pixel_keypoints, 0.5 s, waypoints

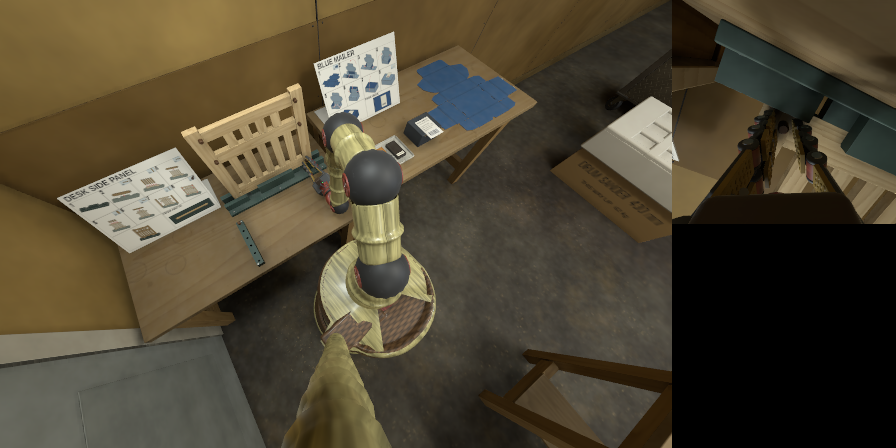R -137 -296 1081, -55 -76 34, -73 64 24, 20. Base. Camera 956, 0 -39 -92

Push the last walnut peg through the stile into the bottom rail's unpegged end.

R484445469474414478466427481 B500500500
